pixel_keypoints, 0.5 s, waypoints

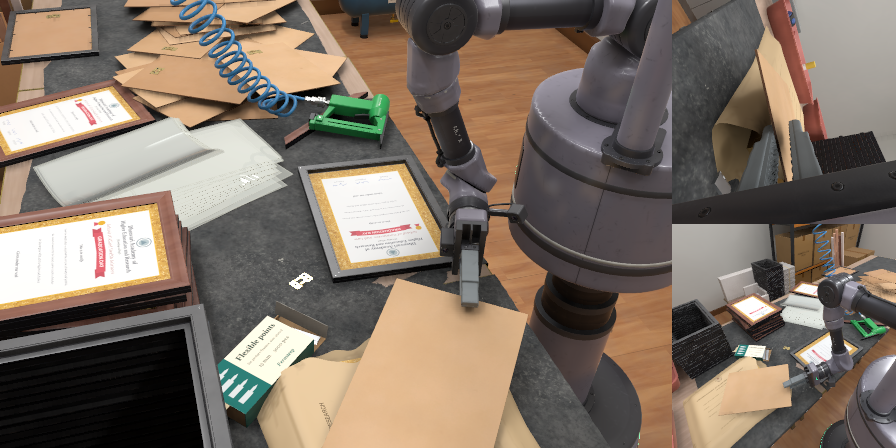R 197 118 1049, -12 74 -66, -6 -67 -74, 14. Camera 802, 2 -79 -62

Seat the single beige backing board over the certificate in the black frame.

R631522497631619492632607501
